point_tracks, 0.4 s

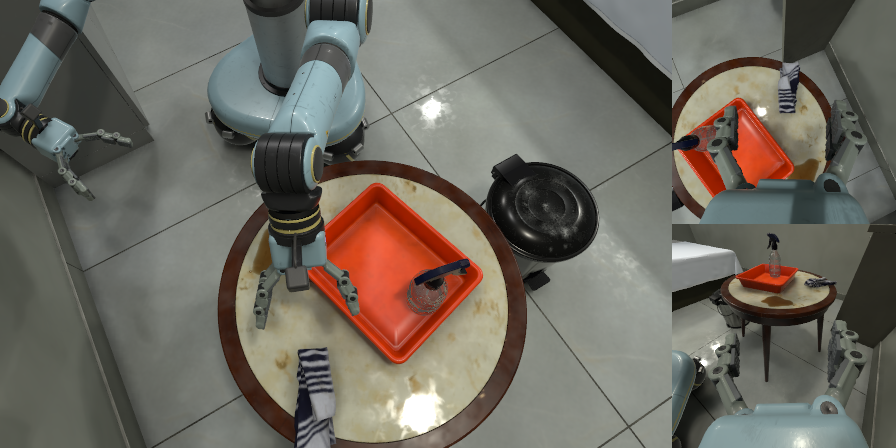R -437 -107 894, 89 46 -2, -43 81 -39, 104. L -38 128 643, 8 86 50, -100 8 1, 104. Camera 1397, -5 -38 -92
0: (56.9, 139.9, 0.896)
1: (130.1, 144.3, 0.918)
2: (90.5, 193.1, 0.870)
10: (297.8, 242.3, 0.583)
11: (263.9, 317.8, 0.644)
12: (351.9, 310.8, 0.642)

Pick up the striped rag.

0: (69.0, 150.6, 0.934)
1: (139.1, 154.6, 0.955)
2: (101.5, 201.9, 0.907)
10: (301.2, 253.1, 0.619)
11: (268.8, 323.4, 0.680)
12: (352.1, 316.9, 0.679)
